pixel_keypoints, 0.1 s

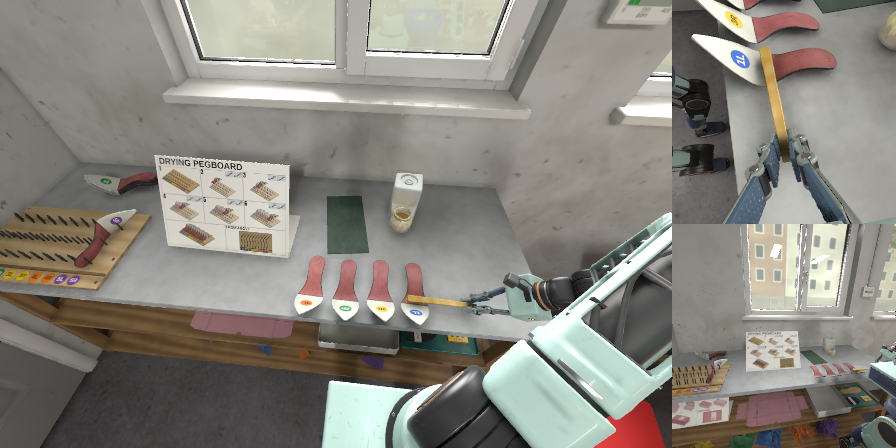R 373 225 764, -50 34 80, 12 -88 45, 13. Base. Head 6 49. Camera 757, 0 -66 -75

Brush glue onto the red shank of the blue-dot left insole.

R684612496640627500639614495 B500500500 E499500
